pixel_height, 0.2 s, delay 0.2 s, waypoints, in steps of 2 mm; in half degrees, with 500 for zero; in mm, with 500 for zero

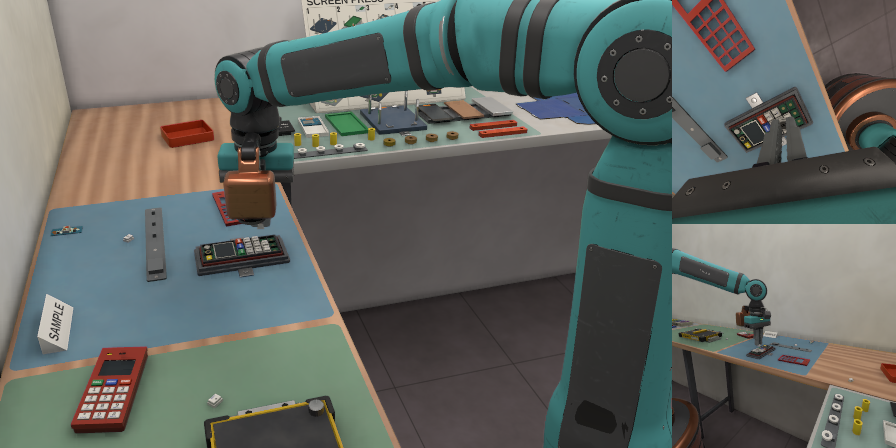R -121 488 881, 0 100 0, 100 0 2, 8. Camera 1372, 0 49 87, 100 0 0

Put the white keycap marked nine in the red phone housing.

R261225432499472500499
